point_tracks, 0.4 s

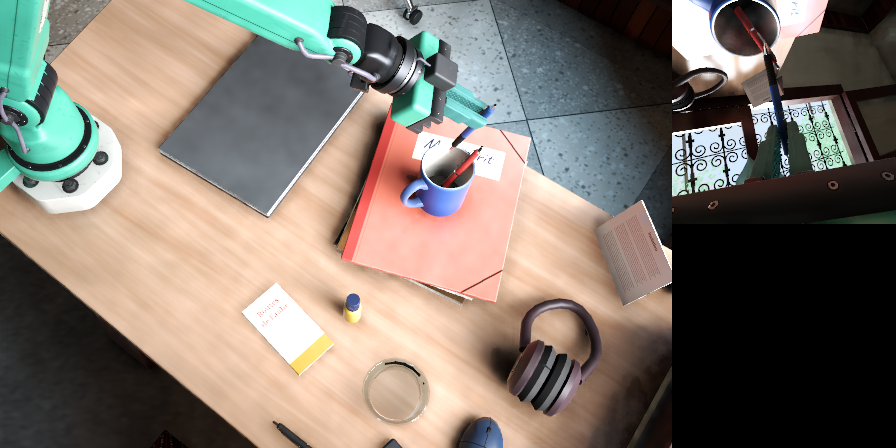R 182 -143 909, 80 33 50, 15 -92 36, 10. Camera 1724, 1 -43 -90
0: (405.7, 73.0, 0.849)
1: (473.7, 123.1, 0.904)
2: (475.6, 103.1, 0.915)

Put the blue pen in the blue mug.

0: (403.7, 77.6, 0.858)
1: (471.5, 123.3, 0.915)
2: (472.7, 110.1, 0.922)
